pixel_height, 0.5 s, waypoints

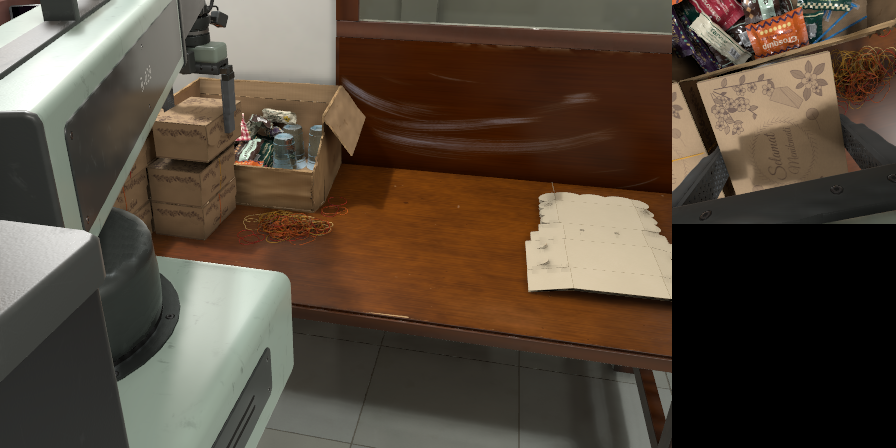R -249 390 1166, 0 100 0, 96 0 -27, 106. Camera 592, 0 46 89, 100 0 0

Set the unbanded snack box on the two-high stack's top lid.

R199126192500500500496
